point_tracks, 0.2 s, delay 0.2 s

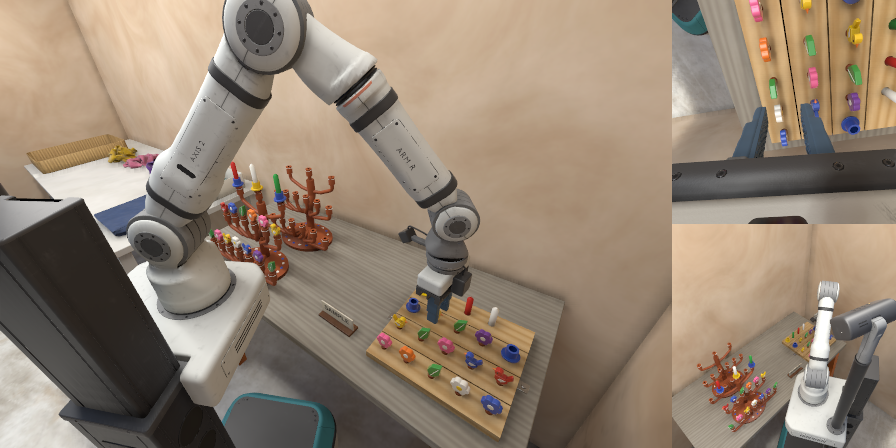R 207 174 604, 8 85 53, 70 -42 57, 33. Base. Camera 667, -8 -85 -53
0: (444.1, 263.1, 0.541)
1: (430.6, 317.1, 0.589)
2: (443.8, 301.7, 0.619)
base: (0.000, 0.000, 0.000)

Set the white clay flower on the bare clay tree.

0: (471.5, 307.9, 0.512)
1: (456.3, 361.5, 0.559)
2: (466.5, 341.8, 0.592)
